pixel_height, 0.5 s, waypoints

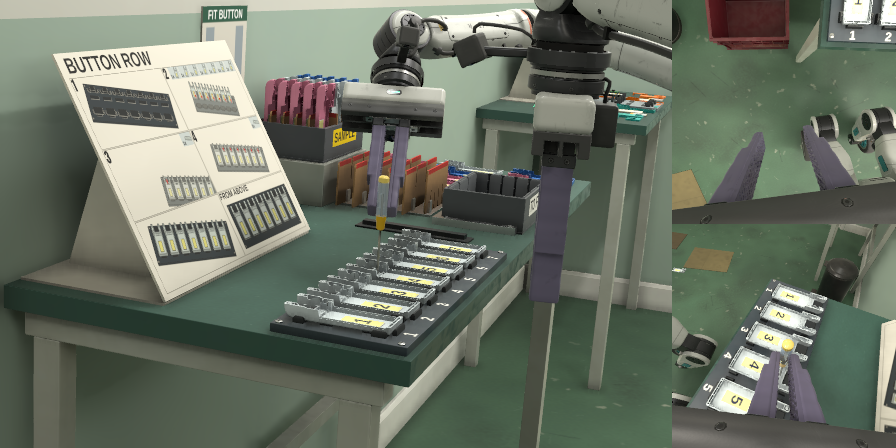R 74 277 1334, -7 73 -68, -99 0 11, 12. L 201 256 953, 0 100 0, 18 0 98, 51. Base. Camera 379, 1 22 97, 100 -6 0

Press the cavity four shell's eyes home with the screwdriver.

R383201106501500500488 L544278122500500500500 B500500500
